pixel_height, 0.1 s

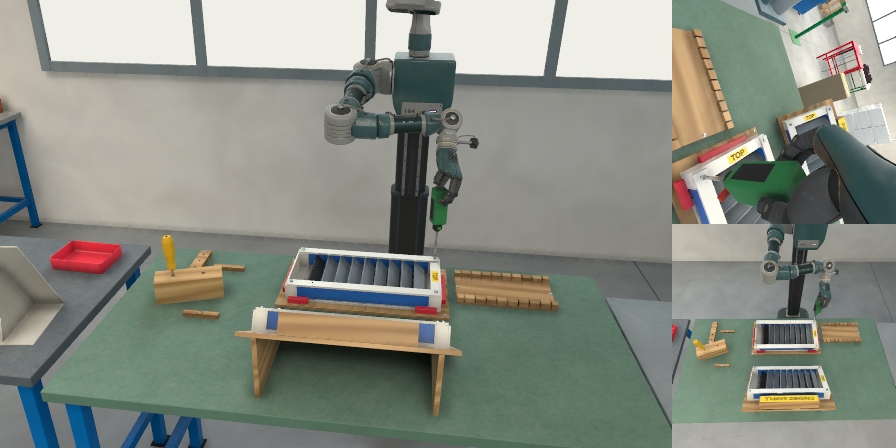R 307 660 1556, -38 92 -8, 31 5 -95, 35, tips 24 22 124, 23 73 125, 7 71 124, -10 42 56, -21 38 54. Base. Camera 926, 0 43 90, 100 0 0

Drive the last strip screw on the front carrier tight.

R439197265500500500485t500538485i498479494m499485494r500499500l500500500 B500500500
